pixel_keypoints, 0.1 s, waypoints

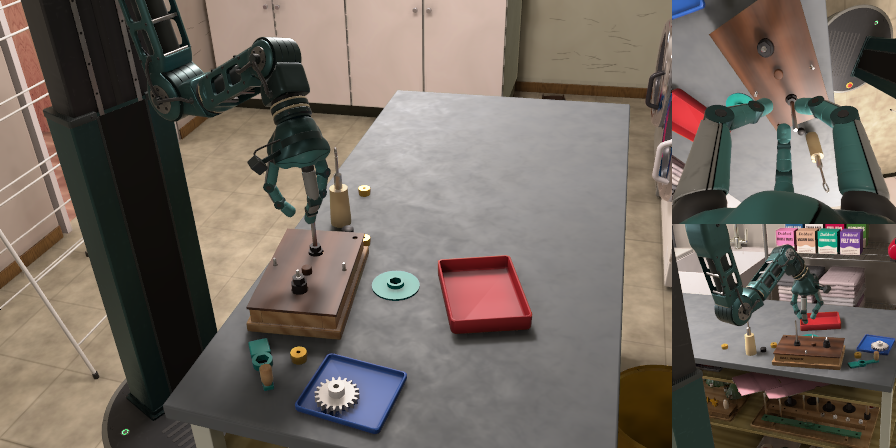R -51 -26 1167, 7 85 53, -37 -47 80, 31, tips 0 -24 152, 20 12 153, -21 12 153. Base. Camera 747, -7 -85 -52

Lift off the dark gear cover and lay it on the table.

R461430510473539507463514510t500500500i501501500m500500500 B500500500
